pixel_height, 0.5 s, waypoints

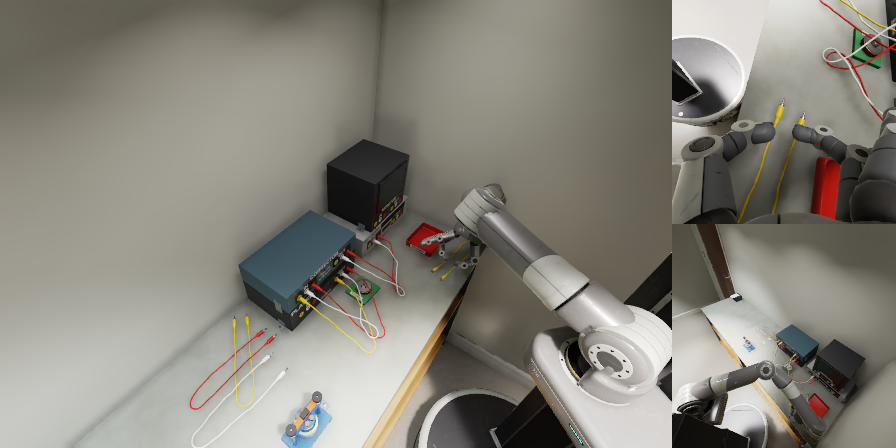R 427 954 850, -46 78 -43, -84 -22 50, 20, tips 0 -23 158, 30 124 157, 0 20 160, -30 124 157. Base. Camera 1017, 0 67 75, 100 1 0

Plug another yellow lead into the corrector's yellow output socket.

R443275008491507497501t500499500i500500500m500501500r500499500
